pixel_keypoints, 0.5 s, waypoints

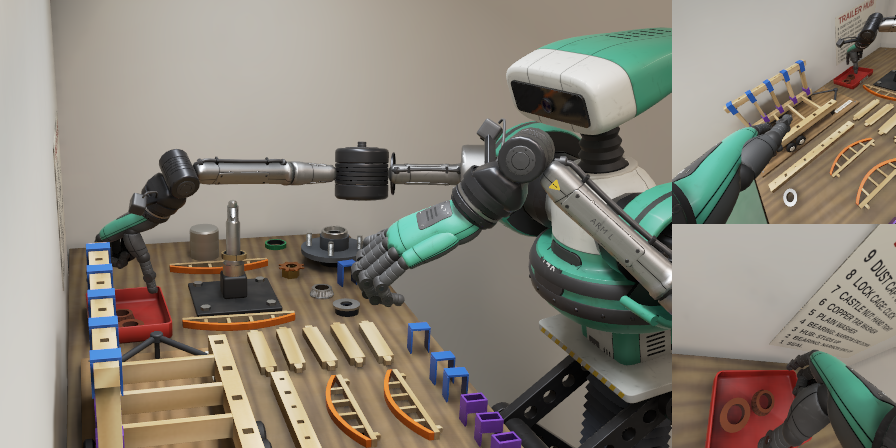R -359 97 1640, -3 95 30, -95 -12 29, 70, tips 15 -11 123, 15 105 124, 6 44 74, -10 40 66, -21 38 61. L 89 82 1140, -3 84 55, 100 1 4, 0, tips 64 -96 80, 23 -80 105, 5 -84 111, -13 -78 106, -31 -69 91. Base. Camera 1541, 2 -95 -31

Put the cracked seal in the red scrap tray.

R340421558358525545322524531t500519502i500481502m500500500r500500500l500501499 L583473500i500500500m500500500r500500500 B500500500
